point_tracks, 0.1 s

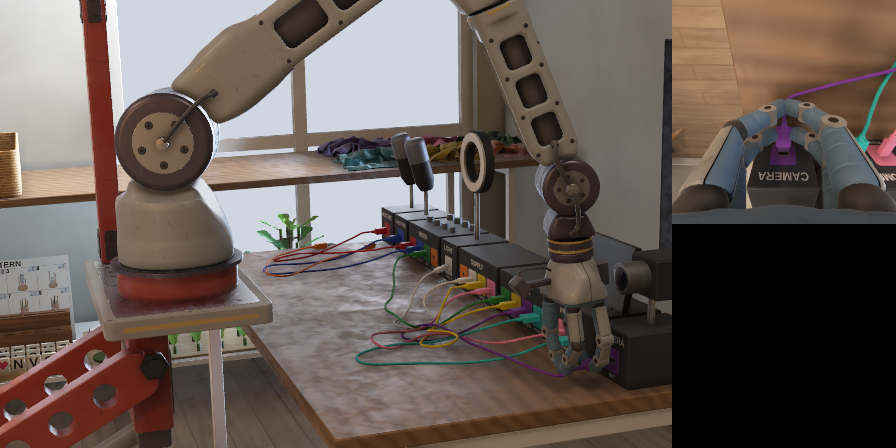R 331 190 1480, 10 97 22, -32 -18 93, 0, tips 19 -3 146, 18 6 147, -18 14 146, -18 -15 145. Base. Camera 527, -3 -98 -20
0: (571.2, 277.2, 1.454)
1: (579.8, 363.1, 1.471)
2: (572.2, 358.8, 1.490)
3: (0.019, -0.003, 0.146)
4: (0.018, 0.006, 0.147)
5: (-0.018, 0.014, 0.146)
6: (-0.018, -0.015, 0.145)
base: (0.000, 0.000, 0.000)

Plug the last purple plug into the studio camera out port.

0: (574.7, 276.8, 1.455)
1: (583.7, 362.6, 1.472)
2: (575.9, 358.3, 1.491)
3: (0.018, 0.034, 0.116)
4: (0.018, -0.045, 0.100)
5: (-0.018, -0.036, 0.105)
6: (-0.018, 0.034, 0.107)
